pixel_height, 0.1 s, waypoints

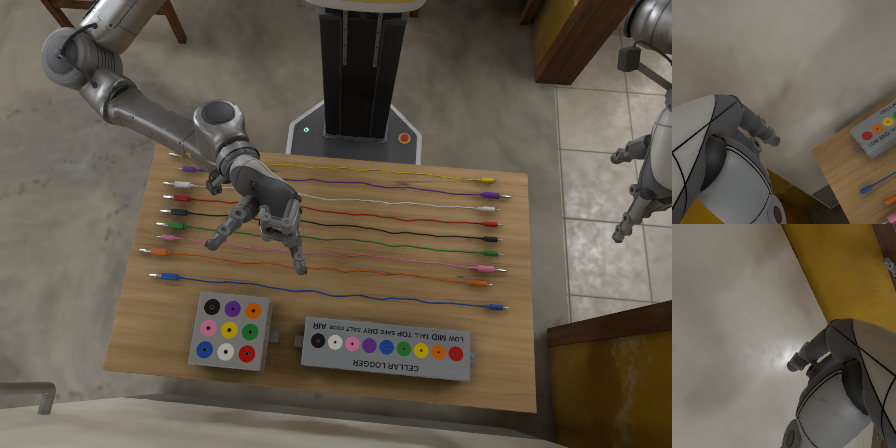R -107 602 153, -11 -38 -92, 96 19 -19, 73, tips 9 -10 133, 17 110 135, 7 47 80, -11 43 71. L 401 623 247, 0 100 0, 10 0 99, 74, tips 9 10 133, 17 -112 134, 6 -47 81, -10 -43 71. Base. Camera 1045, -1 95 31, 100 1 0

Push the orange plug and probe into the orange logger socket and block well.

R205281373528537463501t500500500i500502500m500500500r500500500 L616194422500500500499t500500500i501500501m501500500r500500500 B500501500
